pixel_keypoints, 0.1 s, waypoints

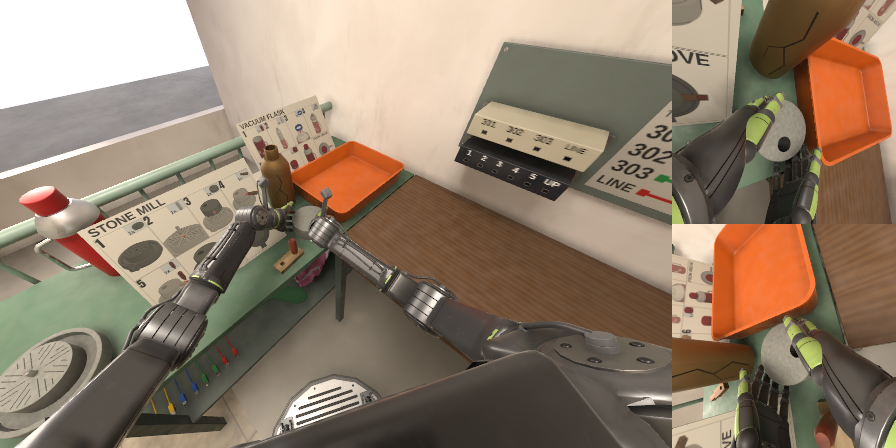R -111 -21 773, -76 -16 63, 63 2 77, 33, tips 56 104 74, 27 146 94, 5 158 97, -17 149 93, -39 121 88. L -95 -27 769, 88 4 47, 47 5 -88, 31, tips 56 -104 74, 27 -145 96, 5 -156 98, -17 -149 93, -40 -123 85. Base. Head -15 48. Camera 654, 0 -66 -75

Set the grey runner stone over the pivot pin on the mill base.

R489498503458489507467489493t499500501i500498503m499497503r500496505l500502497 L440484499478487503474487492t500500500i500501502m500503503r499504505l500500500 B500500500 E499500
